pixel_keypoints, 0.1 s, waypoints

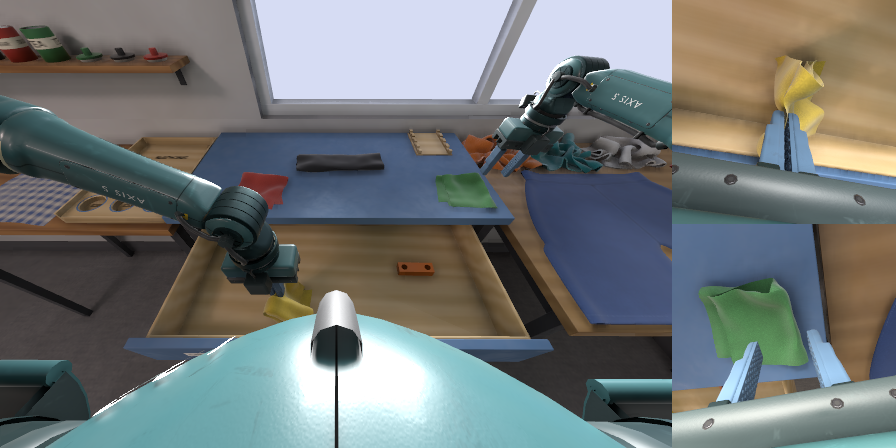R 405 -136 565, -11 60 80, 99 6 9, 47. L -115 129 439, 4 66 75, 100 -2 -3, 3. Base. Head 0 49. Camera 1213, 0 -66 -75

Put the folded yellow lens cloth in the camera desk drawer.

R697351501646417500670420501 L419548507441598507427598505 B500500500
